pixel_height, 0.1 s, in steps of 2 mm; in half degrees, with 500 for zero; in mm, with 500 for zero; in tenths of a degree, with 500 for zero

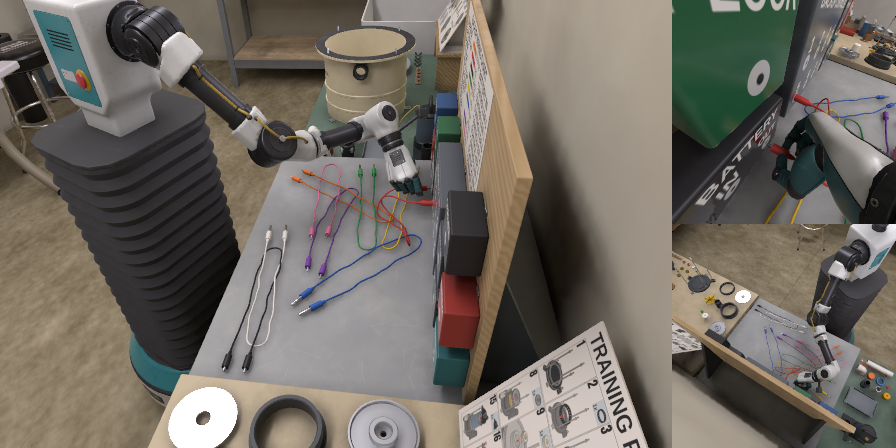R 188 756 1027, 42 91 3, 2 2 -100, 2, tips 20 35 106, 18 57 109, 7 46 62, -10 43 56, -22 42 51. Base. Camera 1583, -3 64 77, 100 5 0

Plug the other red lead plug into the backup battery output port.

R420191414500500500498t501512494i502490495m500500500r500500500l500500500 B500500500
